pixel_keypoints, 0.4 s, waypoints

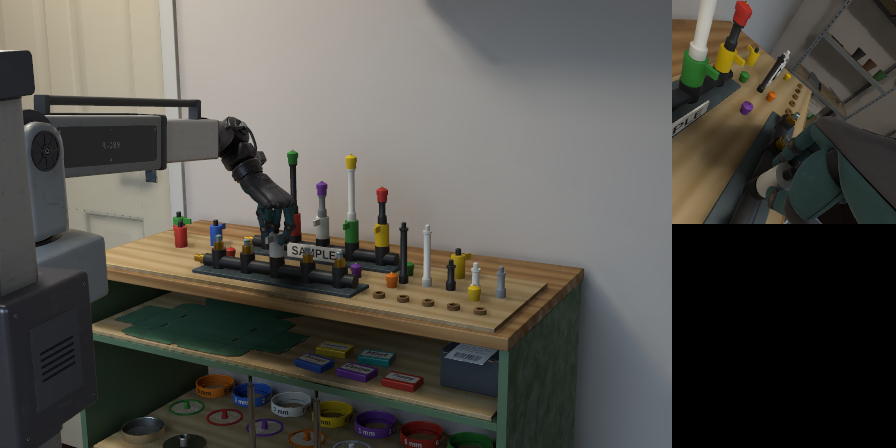R -120 28 1836, 1 97 23, 83 12 -54, 21, tips 15 27 122, 24 62 123, 6 64 123, -8 29 64, -17 31 56. Base. Camera 1384, -1 -97 -23

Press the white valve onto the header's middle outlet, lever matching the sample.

R441440502436524499446527504t501508498i499496499m500496499r499501499l501500502
